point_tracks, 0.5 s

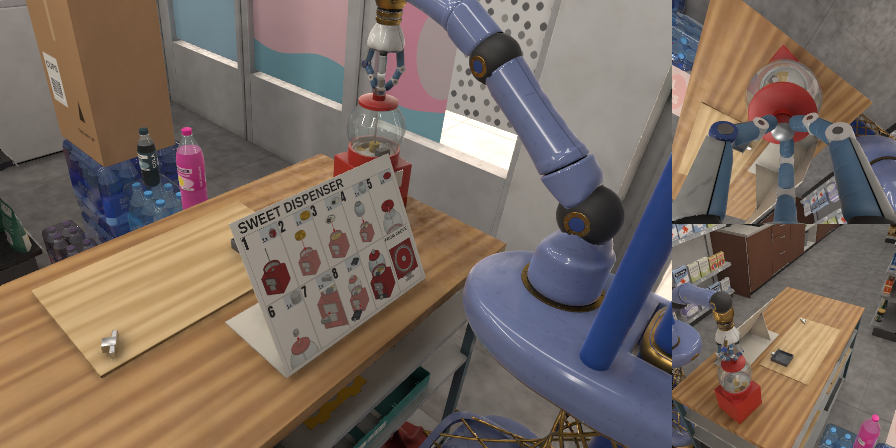R 111 -340 1269, -6 82 57, 76 41 -51, 20, tips 0 -18 145, 14 8 145, -16 14 147. Base. Camera 766, 5 -83 -56
0: (385.9, 34.3, 1.201)
1: (373.8, 82.2, 1.280)
2: (386.8, 86.7, 1.259)
3: (0.000, -0.018, 0.145)
4: (0.014, 0.008, 0.145)
5: (-0.016, 0.014, 0.147)
base: (0.000, 0.000, 0.000)

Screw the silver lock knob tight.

0: (385.1, 34.7, 1.200)
1: (375.8, 83.5, 1.275)
2: (382.7, 86.2, 1.263)
3: (0.000, 0.004, 0.134)
4: (-0.007, -0.001, 0.133)
5: (0.007, -0.012, 0.128)
